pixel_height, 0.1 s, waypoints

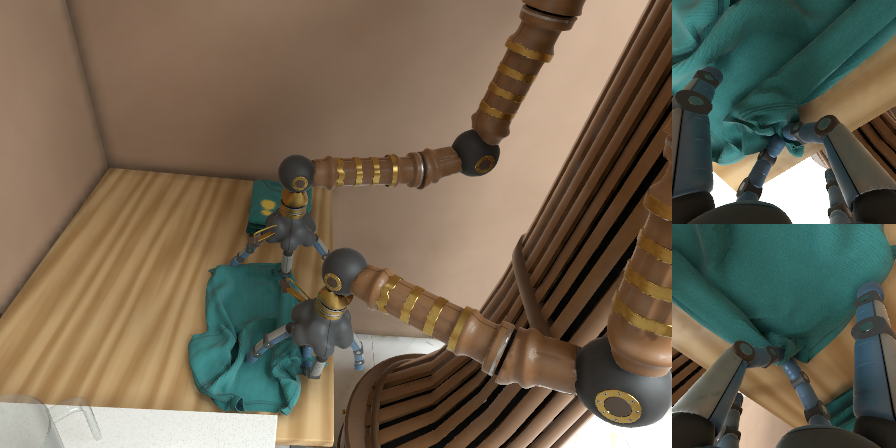R -34 799 779, -4 100 -3, -2 3 100, 1, tips 0 -12 175, 129 0 171, 0 9 174, -116 0 177. L 35 814 527, -16 99 0, -9 -2 100, 2, tips 0 12 173, 116 0 177, 0 -10 172, -115 0 177. Camera 827, 7 63 77, 99 -12 0

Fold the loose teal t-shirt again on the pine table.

R285267028500500500499t500506496i501500499m500492495r500500500 L307361011500502500498t500498499i500500500m500507497r499500500
